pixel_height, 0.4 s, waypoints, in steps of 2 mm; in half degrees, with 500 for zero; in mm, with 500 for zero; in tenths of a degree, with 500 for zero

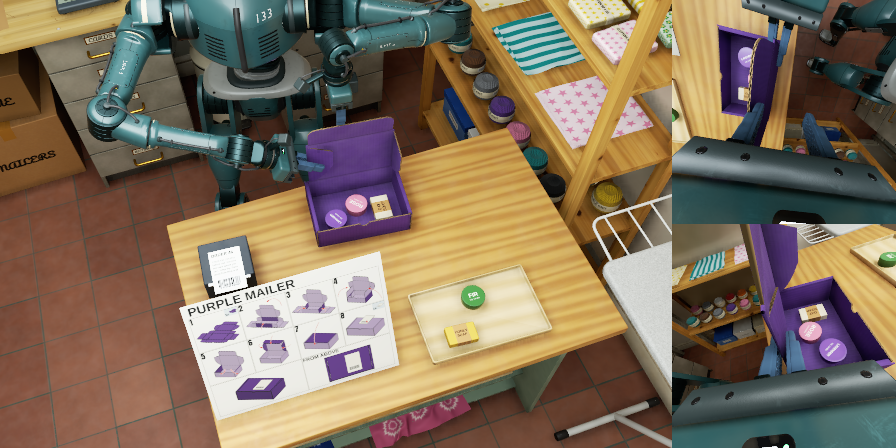R -88 1422 1085, 85 50 15, 18 -1 -98, 8. L -35 1284 1127, -1 100 0, -19 0 98, 55. Base. Camera 2442, -3 84 54, 100 3 0

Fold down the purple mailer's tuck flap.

R317164510500499500497 L340129566500500500501 B500500500
